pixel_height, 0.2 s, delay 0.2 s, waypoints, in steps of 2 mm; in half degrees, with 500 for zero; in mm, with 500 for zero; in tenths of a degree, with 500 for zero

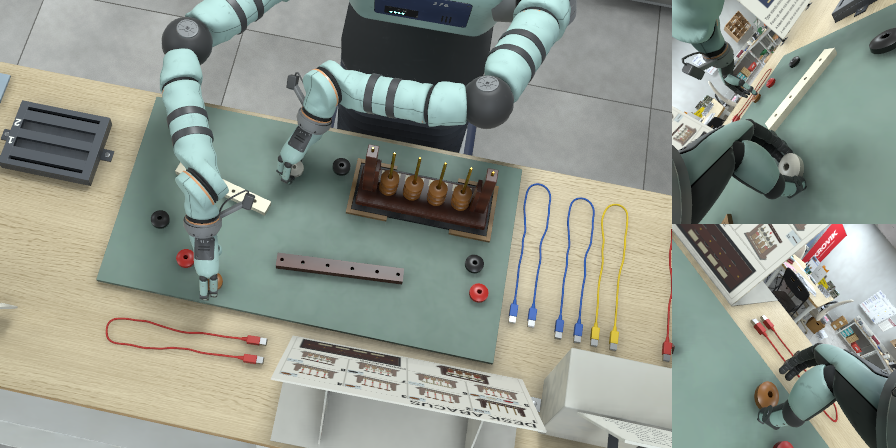R -171 1685 632, 0 100 0, -5 0 -100, 49, tips 13 9 105, 17 70 106, 4 71 106. L -31 1707 867, 0 100 0, 54 0 84, 29, tips 13 -17 105, 17 -58 106, 3 -58 106. Base. Camera 2583, 3 92 40, 100 -3 0

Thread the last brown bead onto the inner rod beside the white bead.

R212275449500500500501t500500500i501500500m500500500 L292164443500499500484t500496499i500504500m500501500 B500500500
